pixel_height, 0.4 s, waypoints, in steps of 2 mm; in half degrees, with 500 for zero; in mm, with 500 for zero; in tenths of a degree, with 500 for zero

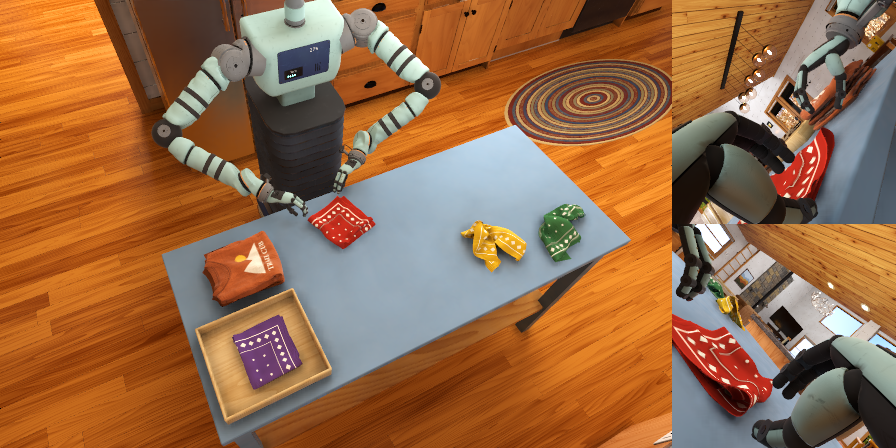R -85 1208 874, 57 79 -24, 73 -62 -31, 32, tips 12 18 104, 18 62 105, 3 62 106. L 45 1225 991, -29 74 -60, 32 67 67, 35, tips 13 -16 104, 18 -64 105, 3 -64 105. Base. Camera 2098, 2 82 57, 100 -3 0

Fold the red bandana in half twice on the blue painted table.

R299212445500500500501t500500500i500500500m500500500 L334195434t500501500i500500500m500500500 B500500500
